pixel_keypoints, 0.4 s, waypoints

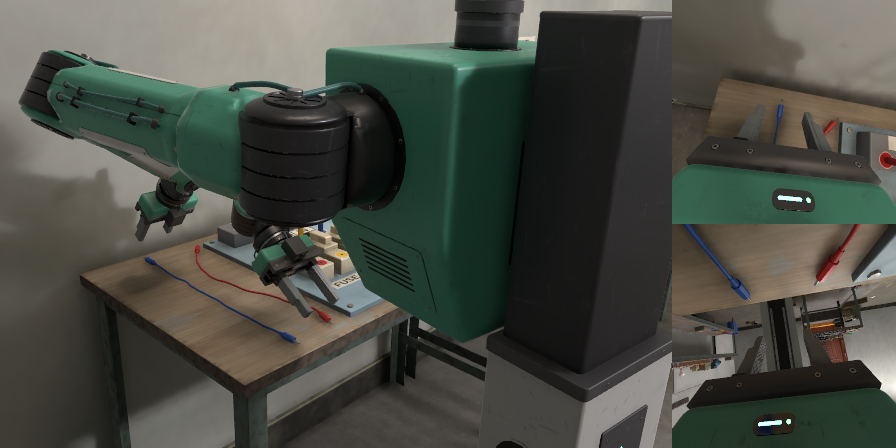R -29 133 1083, 59 75 -32, 68 -24 69, 56. L -386 14 1358, -46 57 68, 69 -24 68, 56. Base. Camera 558, 2 -94 -34

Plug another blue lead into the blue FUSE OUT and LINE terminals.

R440542492464633488495611489 L335468504334511504303524505 B500500500
